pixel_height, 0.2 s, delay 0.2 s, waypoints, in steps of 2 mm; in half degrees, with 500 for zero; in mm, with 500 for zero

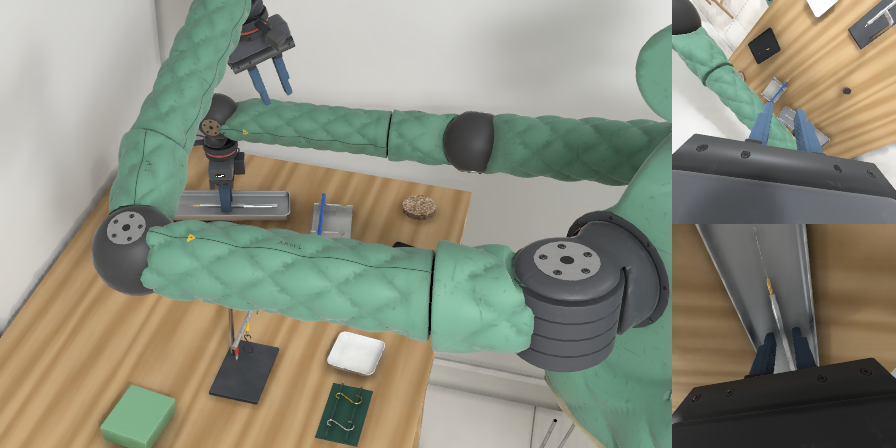R -192 1234 1594, 4 100 0, -3 0 100, 24. L -79 868 1429, 31 95 1, -88 29 -38, 30. Camera 2053, 2 63 78, 100 -3 0

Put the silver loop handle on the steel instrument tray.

R225189425500500499500 L275091592500500500500
